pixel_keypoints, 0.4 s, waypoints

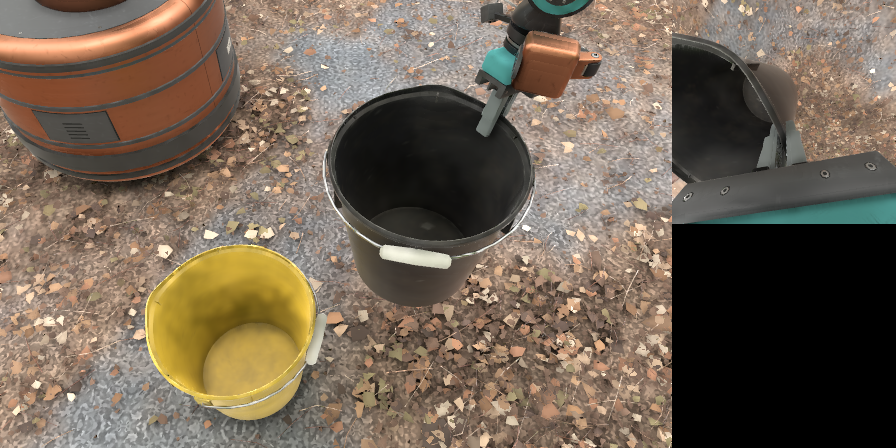R 229 -148 785, -20 68 70, 76 -35 55, 8. Camera 1067, 0 -57 -82

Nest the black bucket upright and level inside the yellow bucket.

R590266369551384390563381383
